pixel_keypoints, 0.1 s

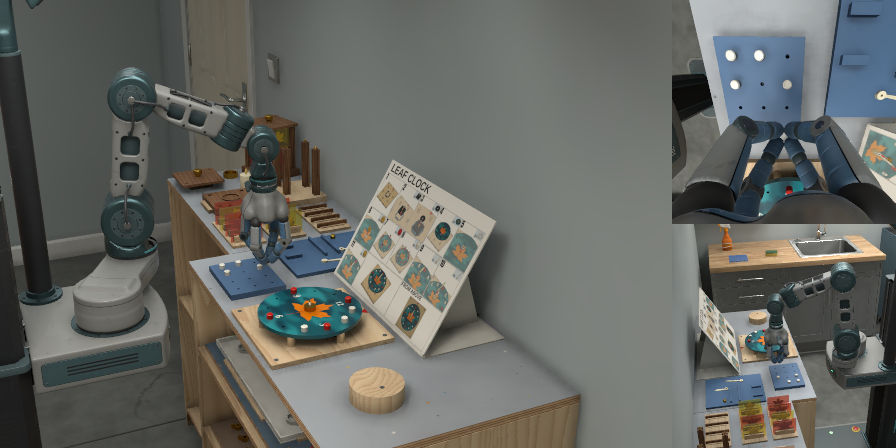R -158 70 1972, 0 93 38, 94 13 -33, 9, tips 0 -14 157, 14 0 157, 0 14 158, -14 0 158. Base. Camera 871, 0 -93 -38

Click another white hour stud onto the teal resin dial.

R431478476428552476437554477t500504498i494500497m500493497r508500496 B500500500
